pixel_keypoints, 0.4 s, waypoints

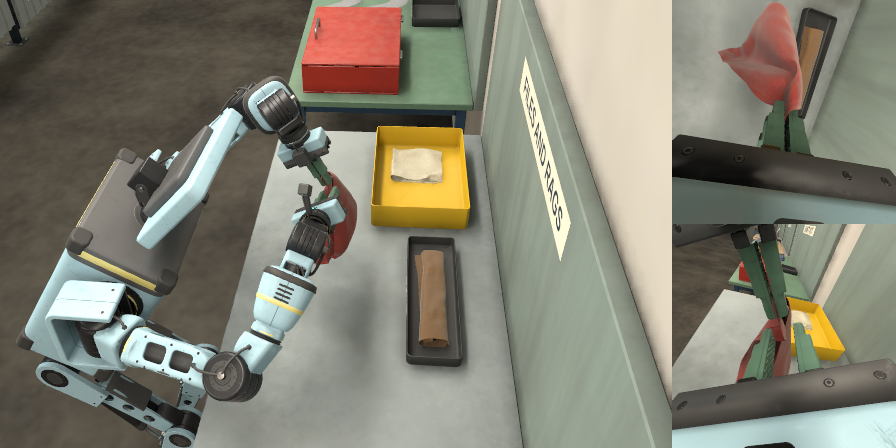R -16 -68 1538, 21 -51 83, 86 -31 -41, 23. L -26 -105 1554, 48 69 54, 87 -29 -40, 3. Base. Camera 1276, -3 -76 -65

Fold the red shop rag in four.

R481491507486456505500449507 L462374500491430501485433499
